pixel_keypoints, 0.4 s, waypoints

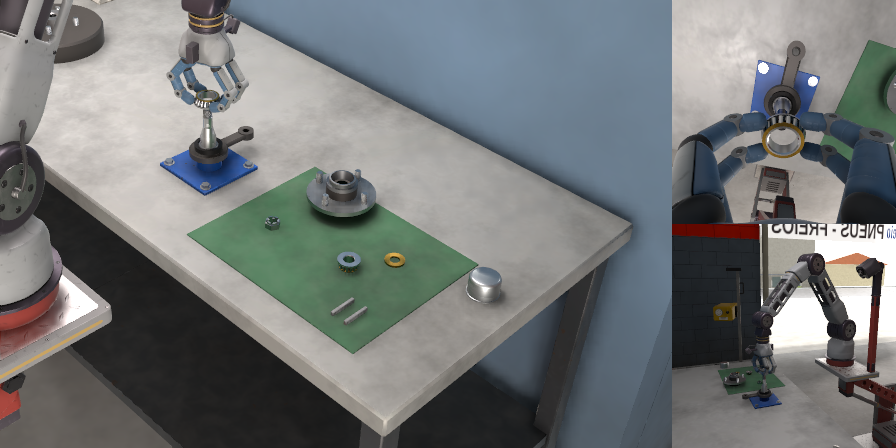R -228 -214 1767, -6 80 60, 88 32 -35, 32, tips 19 -24 130, 18 24 130, -18 24 130, -18 -25 131. Base. Camera 1049, 5 -79 -61

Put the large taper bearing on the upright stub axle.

R371253512363338510381346514t500502499i500494498m500495498r500506498
